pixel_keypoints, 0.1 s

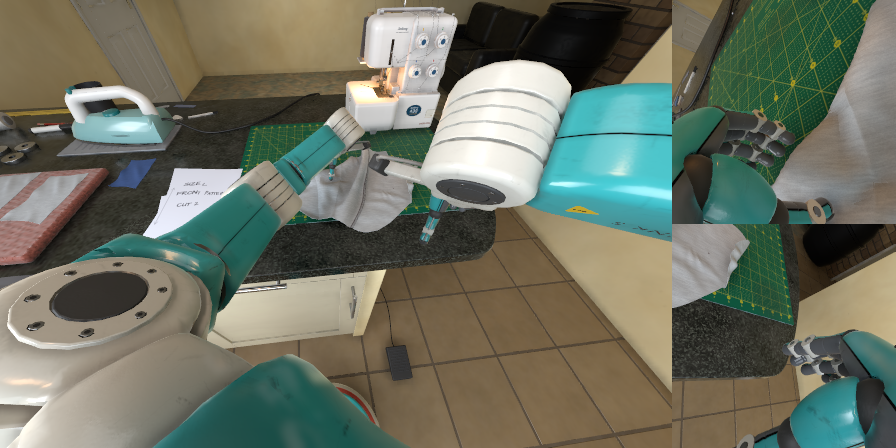R 128 -7 282, 0 64 77, 62 -60 50, 63, tips 10 -8 81, 14 69 82, 3 70 83, -8 70 80, -19 69 68. L -25 -132 563, -5 66 75, 50 67 -55, 38, tips 10 -7 82, 14 -55 83, 3 -55 83, -8 -55 80, -18 -56 72. Camera 1273, 0 -64 -77

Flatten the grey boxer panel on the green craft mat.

R649351499586522500612463500 L490356514494433515485416508t500500500i500500500m500500500r500500500
